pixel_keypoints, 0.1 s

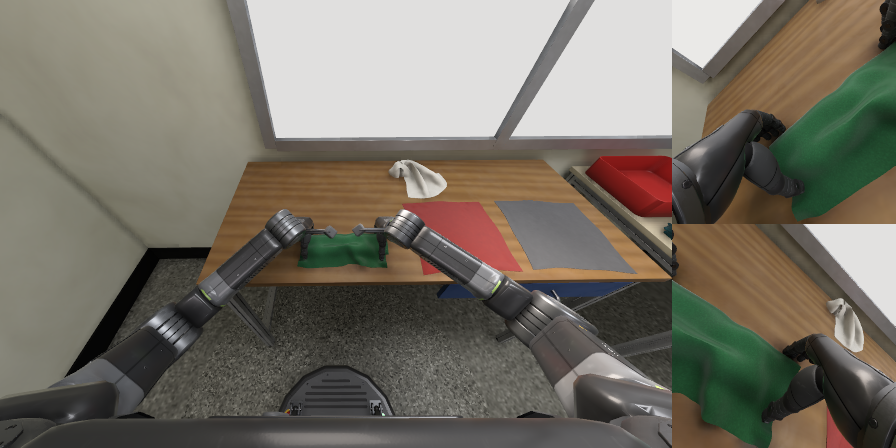R 141 61 728, 0 65 76, 0 -76 65, 93, tips 15 -8 124, 21 99 126, 4 101 125, -12 101 122, -28 101 104. L -93 62 726, 0 66 75, -7 75 -66, 82, tips 15 2 124, 21 -95 126, 4 -96 125, -13 -96 122, -28 -96 106. Base. Head 0 49. Camera 1444, 0 -66 -76

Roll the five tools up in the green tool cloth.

R548489502544547506540508497t500504500i500501499m500495500r500497500l500497502 L467490502468545507473512497t500493501i500504500m500505500r500505500l500514503
